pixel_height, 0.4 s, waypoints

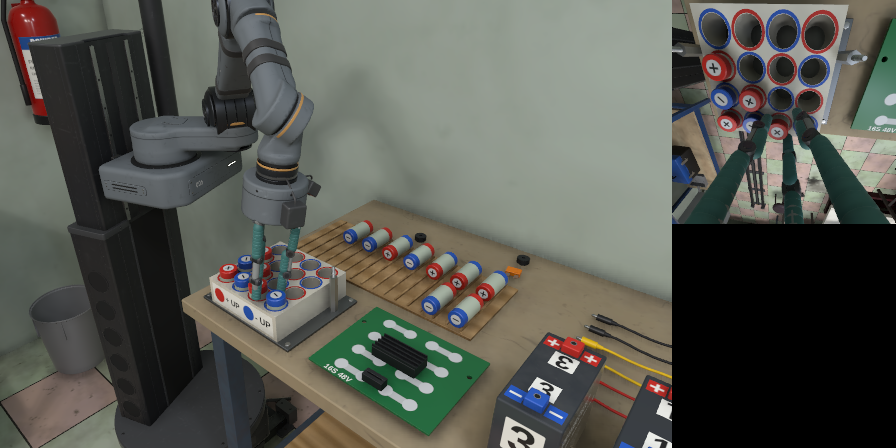R -122 490 718, -15 99 -1, 99 15 7, 38. Base. Camera 563, 0 46 89, 100 0 0

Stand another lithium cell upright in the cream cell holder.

R266285070501501485490 B500500500
